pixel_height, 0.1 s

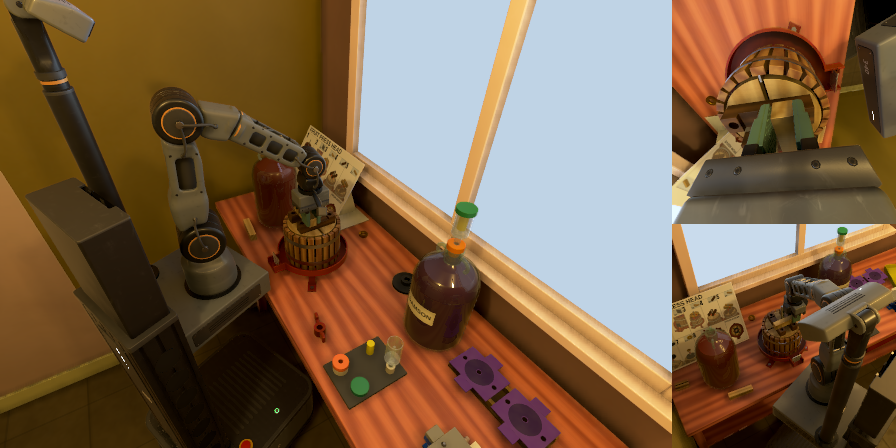R -64 636 848, 0 100 0, -85 0 -52, 23. Base. Camera 874, 1 61 79, 100 -2 0

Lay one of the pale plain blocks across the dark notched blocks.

R310219233500500500477 B500500500
